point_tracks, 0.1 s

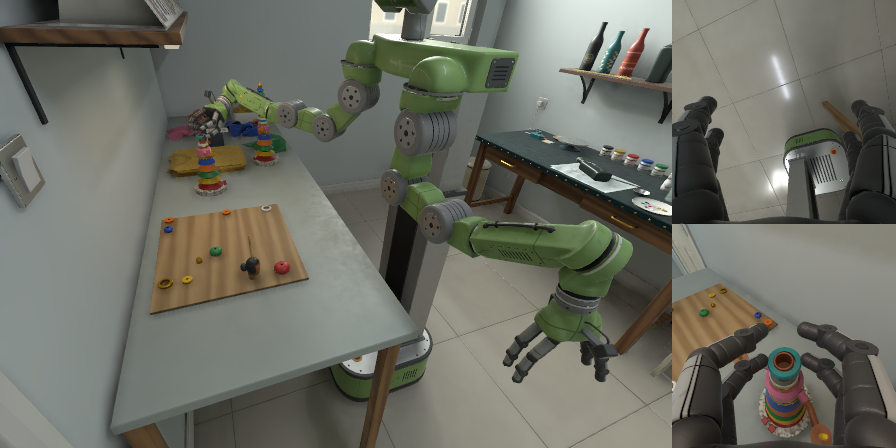R -529 -361 1229, -39 80 -45, -91 -27 32, 27, tips 18 -22 146, 18 21 146, -18 25 147, -18 -25 146. L 409 271 598, 4 91 41, -100 3 3, 126, tips 18 74 147, 18 -74 147, -18 -74 147, -18 74 147. Base. Camera 664, 4 -83 -56
0: (215.8, 110.1, 1.284)
1: (203.0, 130.9, 1.222)
2: (193.7, 128.8, 1.237)
3: (0.018, -0.022, 0.146)
4: (0.018, 0.021, 0.146)
5: (-0.018, 0.025, 0.147)
6: (-0.018, -0.025, 0.146)
10: (568.7, 316.2, 0.549)
11: (512.8, 367.3, 0.601)
12: (592.1, 366.0, 0.596)
13: (0.018, 0.074, 0.147)
14: (0.018, -0.074, 0.147)
15: (-0.018, -0.074, 0.147)
16: (-0.018, 0.074, 0.147)
base: (0.000, 0.000, 0.000)

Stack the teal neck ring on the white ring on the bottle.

0: (216.3, 113.2, 1.290)
1: (203.6, 134.0, 1.228)
2: (194.3, 131.9, 1.243)
5: (-0.018, 0.021, 0.146)
6: (-0.018, -0.021, 0.146)
10: (568.7, 316.3, 0.549)
11: (512.8, 367.4, 0.600)
12: (592.1, 366.1, 0.595)
